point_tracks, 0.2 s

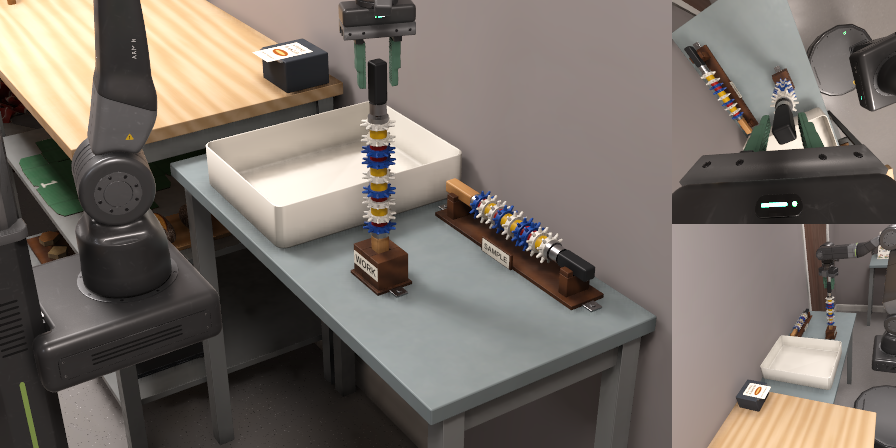R 65 -227 1662, 3 88 48, -99 10 -13, 40. Base. Camera 979, -4 -87 -49
0: (375.9, 2.2, 1.605)
1: (395.4, 75.7, 1.666)
2: (357.9, 78.9, 1.659)
base: (0.000, 0.000, 0.000)

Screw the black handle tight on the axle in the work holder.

0: (376.1, 2.4, 1.603)
1: (393.3, 73.6, 1.674)
2: (360.4, 81.3, 1.649)
